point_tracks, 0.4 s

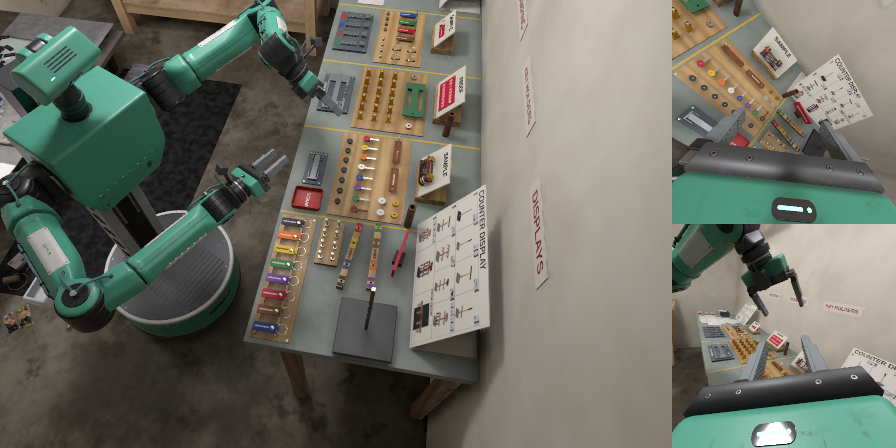R -157 -179 1214, 71 -66 25, 60 40 -69, 50. L -12 -331 1260, 66 52 54, 30 48 -83, 110. Base. Camera 1299, 1 -52 -85
0: (242.6, 184.9, 1.185)
1: (270.1, 152.8, 1.239)
2: (283.5, 160.4, 1.190)
10: (300.2, 74.3, 1.195)
11: (337.6, 110.6, 1.206)
12: (324.1, 98.5, 1.314)
base: (0.000, 0.000, 0.000)

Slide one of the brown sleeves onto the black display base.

0: (256.0, 192.0, 1.203)
1: (290.9, 165.2, 1.246)
2: (301.2, 179.4, 1.202)
10: (301.8, 70.0, 1.189)
11: (336.9, 108.6, 1.194)
12: (333.8, 89.0, 1.295)
